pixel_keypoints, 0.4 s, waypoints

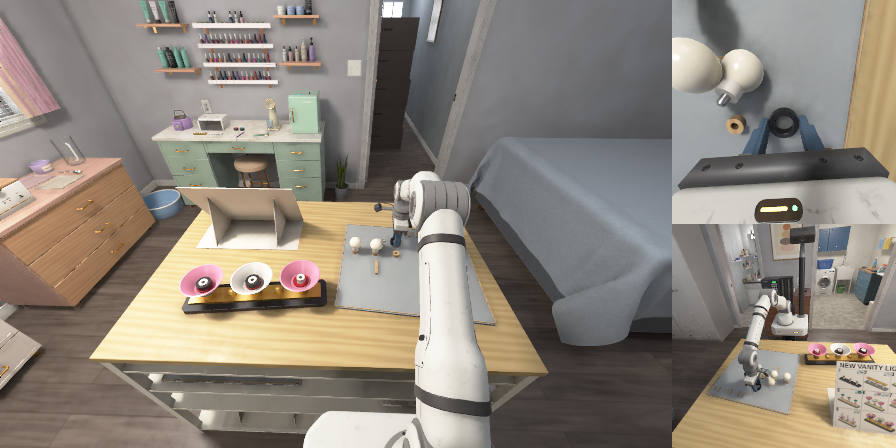R 237 63 984, 0 78 63, 12 -62 77, 41. Base. Camera 1514, 0 -78 -63

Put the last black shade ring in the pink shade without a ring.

R560462415557510426552498419 B500500500
